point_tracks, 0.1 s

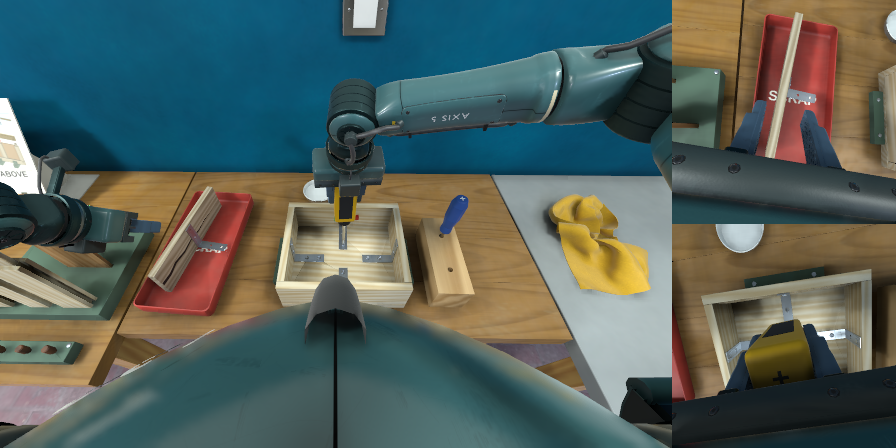R 17 -55 522, -2 39 92, 100 -5 4, 42. L -361 2 495, 8 5 100, 99 14 -9, 39. Base. Head 0 52. Camera 1343, 0 -62 -79
0: (347.6, 157.1, 0.411)
1: (328.0, 195.6, 0.520)
2: (359.5, 194.1, 0.523)
10: (71.5, 220.1, 0.375)
11: (155.1, 226.3, 0.492)
12: (125.8, 222.0, 0.497)
base: (0.000, 0.000, 0.000)
head: (-0.001, 0.908)

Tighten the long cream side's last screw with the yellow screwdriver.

0: (348.0, 153.5, 0.406)
1: (330.5, 193.1, 0.515)
2: (357.2, 191.6, 0.518)
10: (71.4, 220.2, 0.375)
11: (155.0, 226.4, 0.492)
12: (125.7, 222.0, 0.497)
